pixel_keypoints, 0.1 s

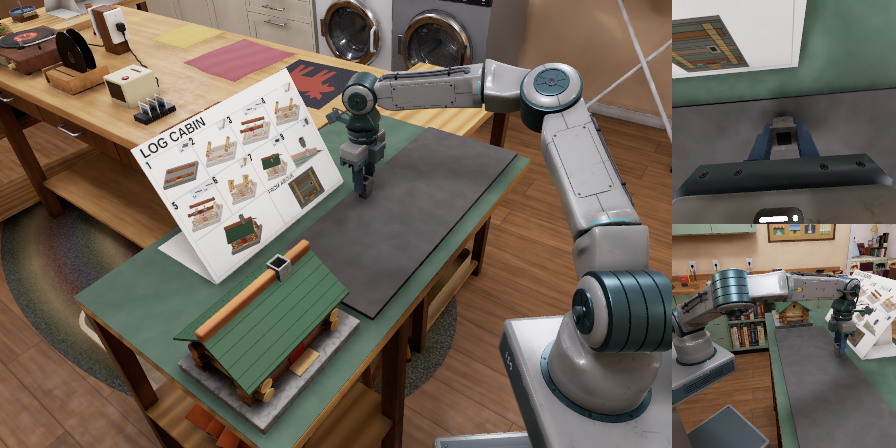R 65 -94 1158, 5 76 65, 61 -54 58, 31. Camera 721, -6 -77 -64

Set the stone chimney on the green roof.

R524353475522426484528419469
